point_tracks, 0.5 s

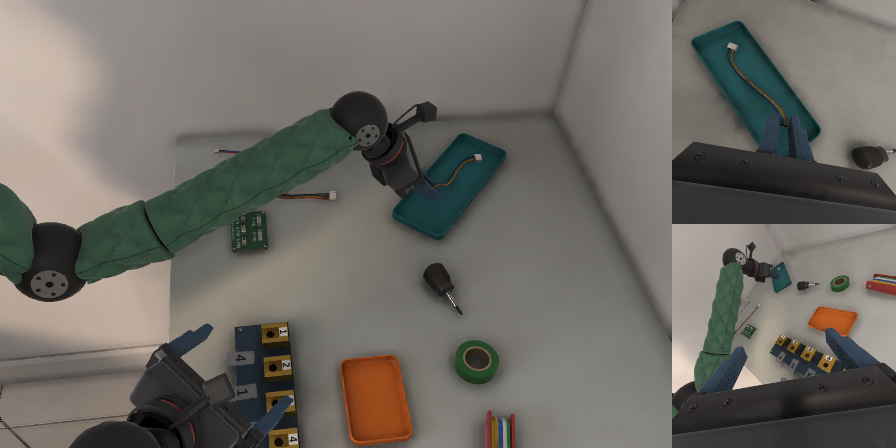R -107 164 805, 41 -25 88, 75 64 -17, 110. L 157 -58 1216, 59 46 66, 16 74 -66, 14. Camera 1715, 1 -67 -74
0: (174.2, 422.5, 0.699)
1: (197.5, 331.3, 0.816)
2: (282.5, 409.5, 0.793)
10: (389.5, 151.2, 1.136)
11: (430.7, 195.8, 1.205)
12: (425.8, 181.7, 1.227)

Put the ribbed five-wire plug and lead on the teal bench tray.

0: (174.1, 422.3, 0.699)
1: (197.4, 331.1, 0.816)
2: (282.4, 409.3, 0.793)
10: (385.4, 167.0, 1.151)
11: (425.4, 207.4, 1.223)
12: (422.6, 198.9, 1.237)
